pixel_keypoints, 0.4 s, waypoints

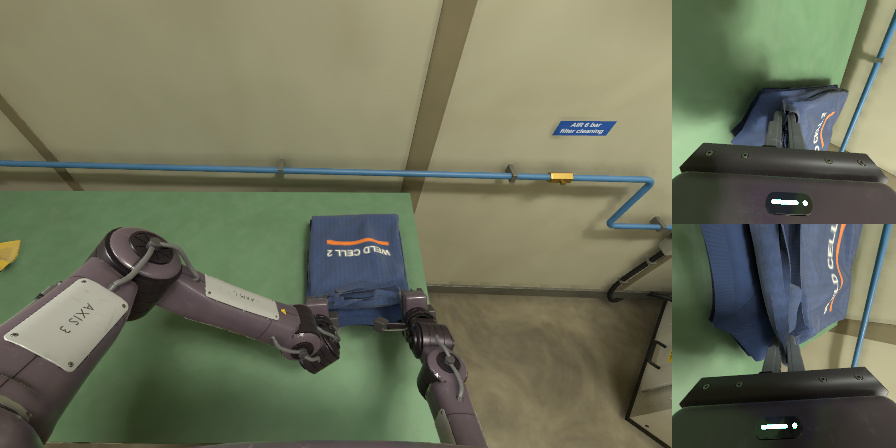R 172 190 840, -5 -18 98, -5 -98 -18, 8. L -45 203 830, -6 -17 98, -5 -98 -18, 6. Base. Head 0 52. Camera 1644, 0 -61 -79

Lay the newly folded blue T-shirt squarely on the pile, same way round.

R579646497566619496566608498 L481657497481617498481627497 B500500500
